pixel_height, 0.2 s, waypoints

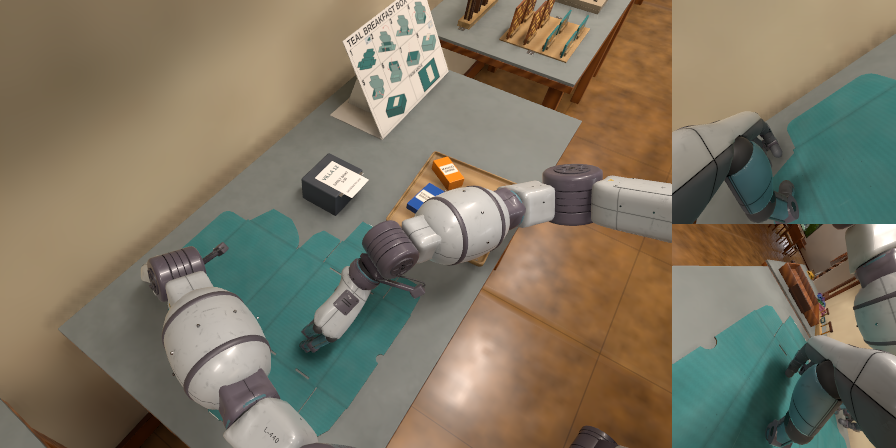R -26 919 448, -36 90 25, -58 -1 -82, 53, tips 21 8 153, 22 110 155, 8 54 93. L -347 934 525, 3 100 -2, 81 -4 -59, 26, tips 24 -26 136, 24 -90 137, 8 -54 92. Base. Camera 942, 1 79 62, 100 -1 0

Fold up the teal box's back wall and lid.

R319324023500500500506t500495500i500502499m500500501 L176296009500500500499t500503497i500498498m500500501 B500500500
